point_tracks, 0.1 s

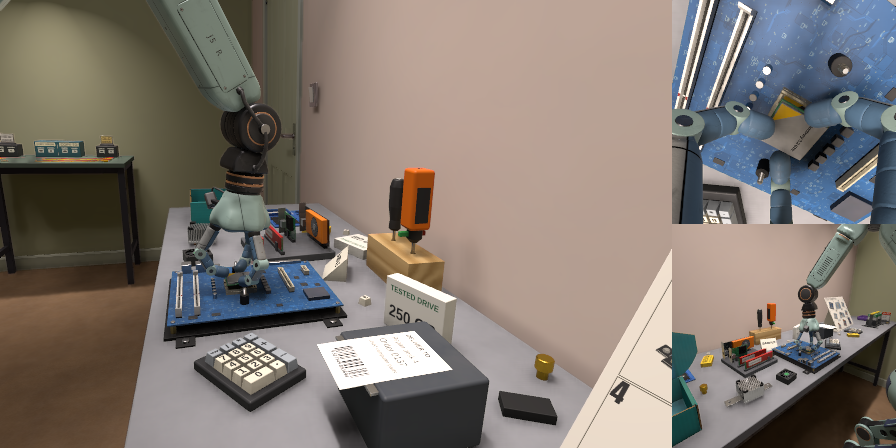R -171 92 685, -16 97 21, 94 8 35, 34, tips 0 -17 129, 26 11 132, -27 12 133. Base. Camera 303, 4 -97 -25
0: (240.8, 208.1, 0.660)
1: (216.6, 277.1, 0.676)
2: (249.2, 278.1, 0.694)
3: (0.000, -0.017, 0.129)
4: (0.026, 0.011, 0.132)
5: (-0.027, 0.012, 0.133)
base: (0.000, 0.000, 0.000)

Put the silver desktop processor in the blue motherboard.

0: (241.2, 210.1, 0.660)
1: (221.1, 279.0, 0.679)
2: (244.9, 279.8, 0.693)
4: (0.016, 0.009, 0.127)
5: (-0.017, 0.010, 0.128)
